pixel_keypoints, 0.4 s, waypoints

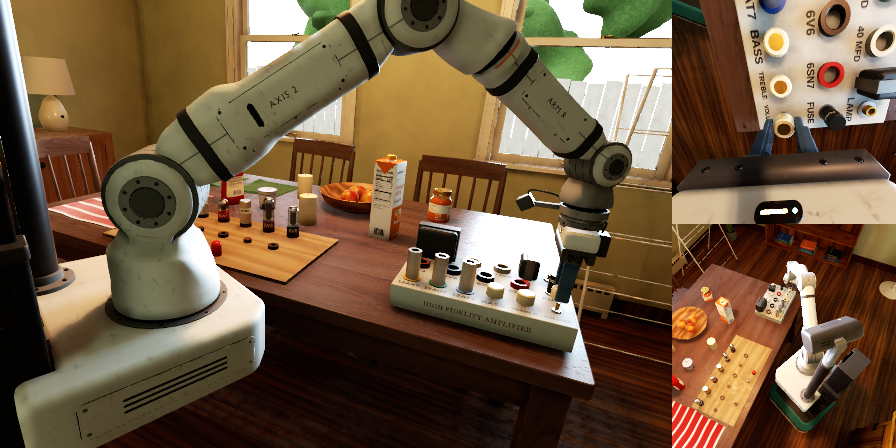R 392 115 687, -6 94 32, 40 -27 87, 29. Base. Camera 400, 6 -94 -32

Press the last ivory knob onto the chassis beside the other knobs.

R739513507721613526721605489 B499500500
